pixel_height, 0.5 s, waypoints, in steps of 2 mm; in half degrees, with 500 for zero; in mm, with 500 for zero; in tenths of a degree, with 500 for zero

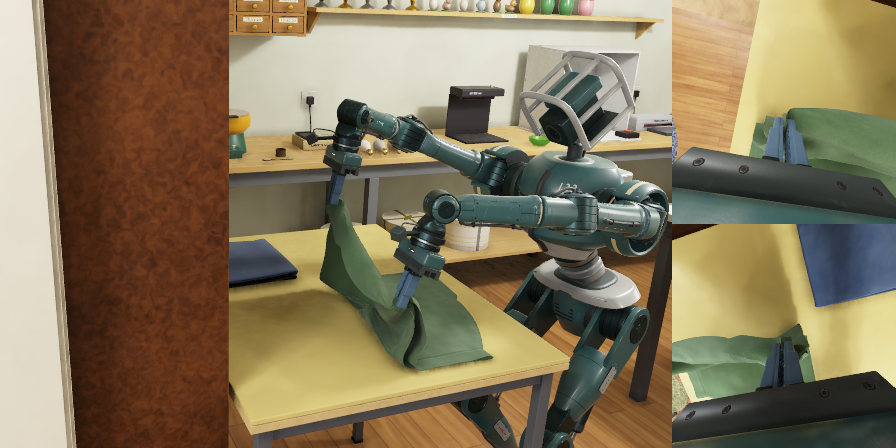R 17 504 1700, -18 98 -9, -39 1 92, 4. L 161 614 1364, -33 93 -15, -39 1 92, 5. Base. Camera 1554, 2 32 95, 100 -5 0

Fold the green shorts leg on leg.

R342207512505500488501 L408308460505500488495 B501500500
